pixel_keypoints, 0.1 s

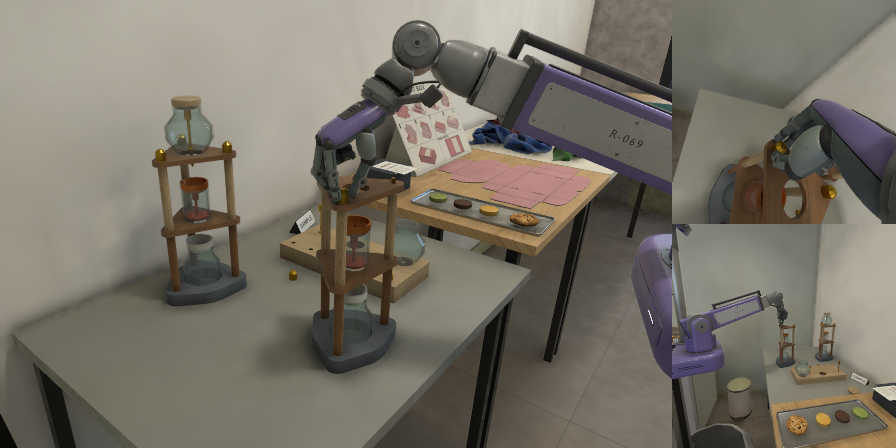R 11 -51 773, -2 92 40, -95 11 -31, 12, tips 15 34 121, 23 61 122, 6 61 123, -8 29 68, -16 31 59. Base. Camera 587, 2 -92 -40

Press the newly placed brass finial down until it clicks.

R508329500512447497500449502t500506498i499497499m500496498r500500497l500500499 B500500500
